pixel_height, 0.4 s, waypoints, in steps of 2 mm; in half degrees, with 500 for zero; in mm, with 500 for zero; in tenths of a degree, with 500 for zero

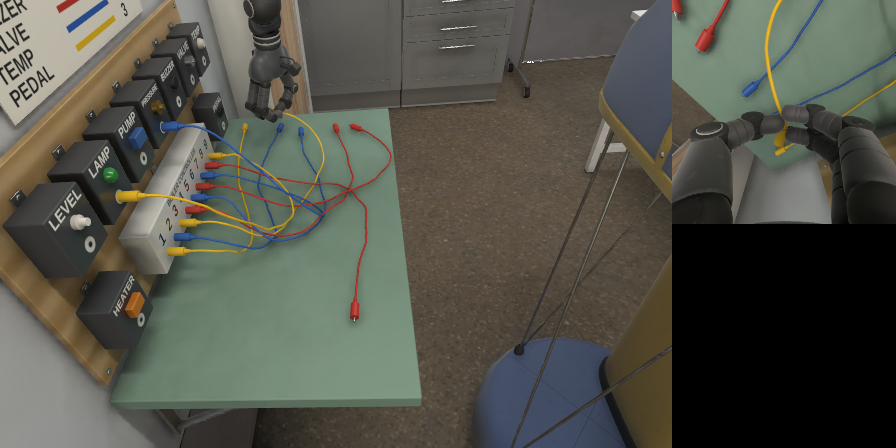R -198 523 988, -8 99 7, -62 0 -79, 0, tips 0 -11 158, 15 6 157, -15 12 160. Base. Camera 1410, -6 67 74, 100 9 0

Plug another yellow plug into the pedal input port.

R269118449500446502500t500516489i500492495m500484492 B500500500
